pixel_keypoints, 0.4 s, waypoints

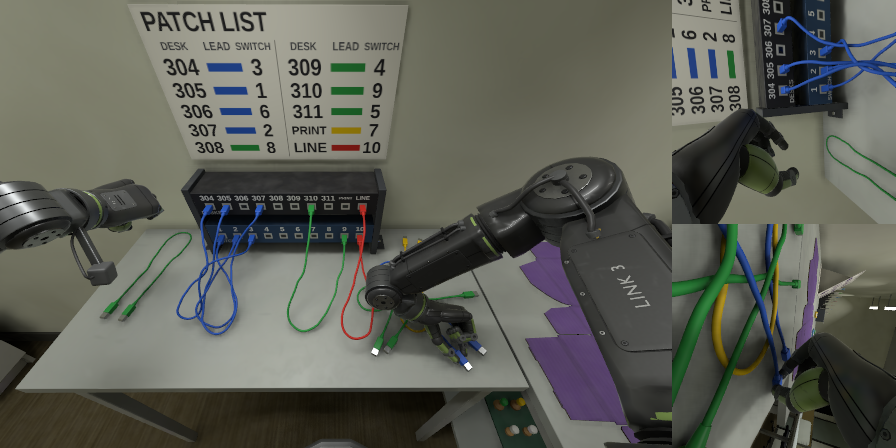R 249 263 509, 39 92 -5, 86 -35 38, 1, tips 15 35 124, 16 59 125, 7 44 68, -10 40 61, -21 40 55. L -406 -6 517, -55 24 80, -62 52 -58, 16, tips 15 -25 124, 15 -68 125, 6 -44 74, -10 -40 66, -22 -39 59. Base. Head 0 42. Camera 1350, 0 -75 -67

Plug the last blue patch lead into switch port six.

R586585452615666468618659468t502517493i503482493m500500497r500500497l500501498 L298468500296500503311488496t500500500i499500500m500500500r500500500l500500500 B500500500
